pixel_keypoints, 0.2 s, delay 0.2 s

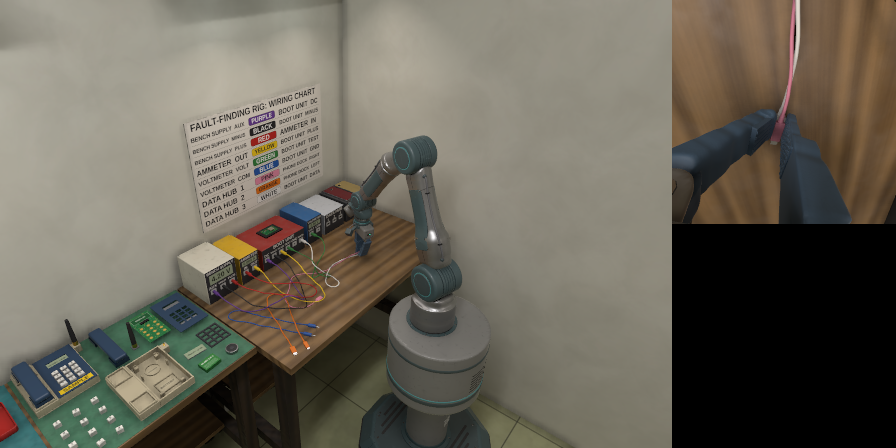R 98 111 1920, -2 82 58, -45 -52 72, 11. Base. Camera 1087, -1 -86 -51

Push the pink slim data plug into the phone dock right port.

R528499498528537500525533496 B500500500
